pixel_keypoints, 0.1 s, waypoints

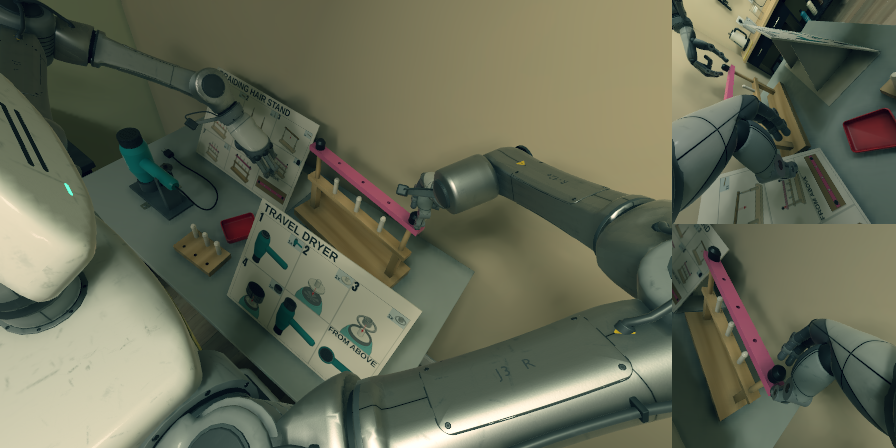R 182 -22 768, -11 61 79, 20 -76 62, 41, tips 14 22 134, 25 80 136, 6 79 135, -10 43 71. L -204 -157 937, 6 39 92, -75 -59 30, 43, tips 14 -21 134, 25 -80 135, 7 -80 135, -11 -43 71. Base. Camera 861, 11 -61 -78

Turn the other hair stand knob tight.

R598427504580498506581472501t500500500i500500500m500500500r500500500 L411372500416402501433423498t500500500i501500500r500500499 B500499500
